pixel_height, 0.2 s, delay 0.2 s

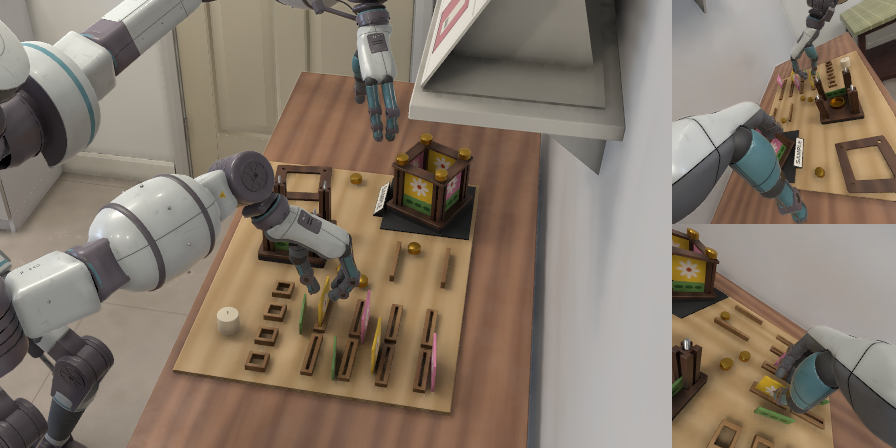R -17 1036 1135, 5 100 0, 98 -5 -20, 16, tips 22 40 153, 34 76 154, 9 77 154. L 71 948 1538, -1 100 -1, -28 1 96, 119, tips 21 14 152, 30 -130 154, 6 -130 154. Base. Camera 1114, 0 62 78, 100 0 0

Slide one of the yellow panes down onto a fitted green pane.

R324290065500500500500t499500500i500500500m500500500 L370113166 B500500500
